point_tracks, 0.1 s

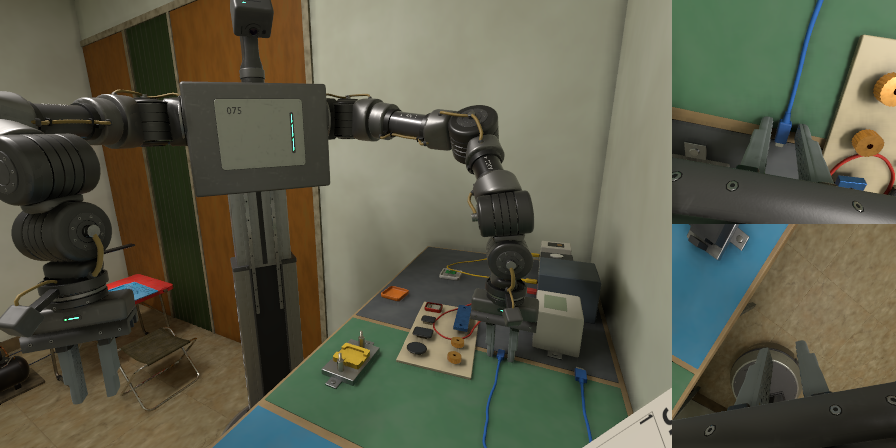R -314 214 440, 7 98 16, -95 11 -29, 27. L 329 255 670, 8 95 29, -85 -9 52, 26. Base. Camera 1284, -4 -97 -23
0: (77.5, 299.8, 0.421)
1: (115.3, 382.2, 0.447)
2: (74.1, 391.3, 0.433)
10: (503.8, 297.1, 0.635)
11: (487.4, 347.5, 0.682)
12: (512.7, 354.0, 0.658)
base: (0.000, 0.000, 0.000)

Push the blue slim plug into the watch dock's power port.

0: (77.9, 299.9, 0.421)
1: (115.6, 382.3, 0.447)
2: (74.4, 391.3, 0.433)
10: (503.9, 297.7, 0.635)
11: (494.5, 349.8, 0.675)
12: (505.5, 352.7, 0.665)
